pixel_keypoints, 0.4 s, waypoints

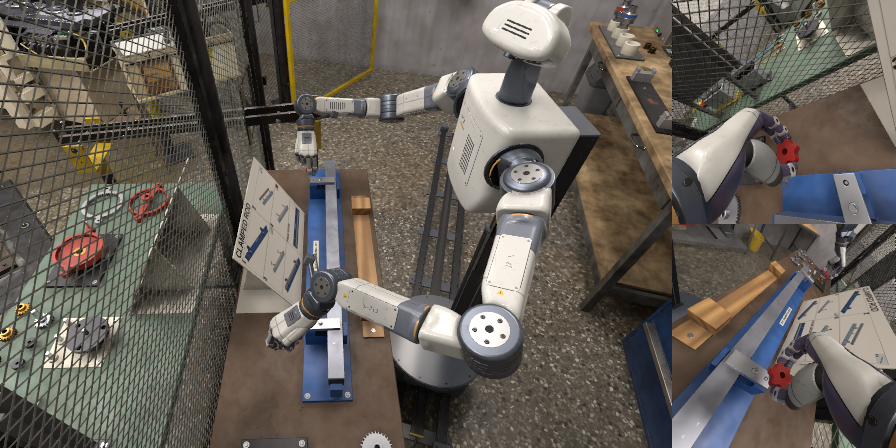R -89 -204 1377, -1 69 72, 7 72 -69, 33, tips 15 22 124, 23 70 125, 7 70 125, -10 42 56, -22 42 51. L -113 279 912, -1 70 72, 93 -25 25, 32, tips 15 -22 124, 23 -69 126, 6 -70 125, -10 -42 56, -22 -42 51. Base. Camera 985, 1 -69 -72

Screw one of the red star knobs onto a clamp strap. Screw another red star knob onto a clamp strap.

R482374501480411496485421505t502526493i499488497m500488496r500500500l501499501 L479597551487633544472641549t503474492i498515496m500512496r500501501l500500500 B500500500
